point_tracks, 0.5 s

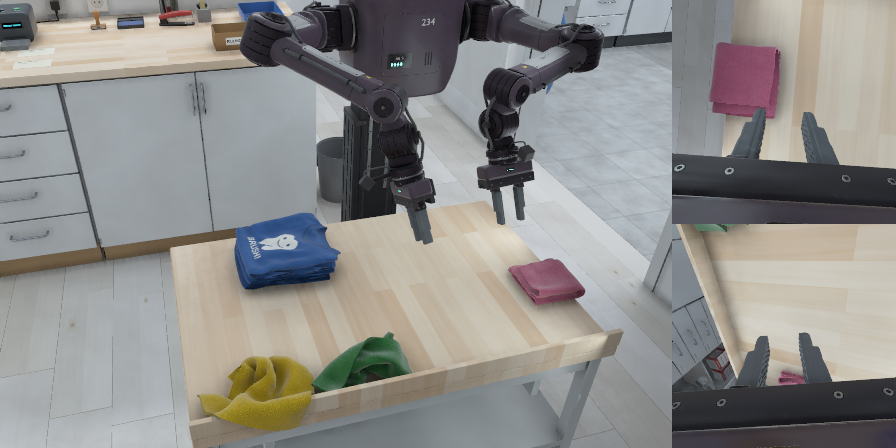R 181 25 1293, 27 94 22, -26 -15 95, 30. L 384 -16 1367, 18 97 19, -96 21 -20, 36. Base. Camera 1713, 2 -82 -56
0: (408.0, 180.2, 1.267)
1: (427.0, 237.2, 1.269)
2: (417.5, 233.3, 1.316)
10: (502.8, 162.0, 1.344)
11: (498.0, 218.4, 1.361)
12: (521.0, 213.1, 1.372)
base: (0.000, 0.000, 0.000)

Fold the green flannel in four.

0: (406.2, 180.8, 1.266)
1: (425.4, 237.8, 1.268)
2: (416.0, 233.8, 1.316)
10: (501.3, 162.2, 1.343)
11: (496.6, 218.6, 1.360)
12: (519.6, 213.2, 1.371)
base: (0.000, -0.095, 0.002)
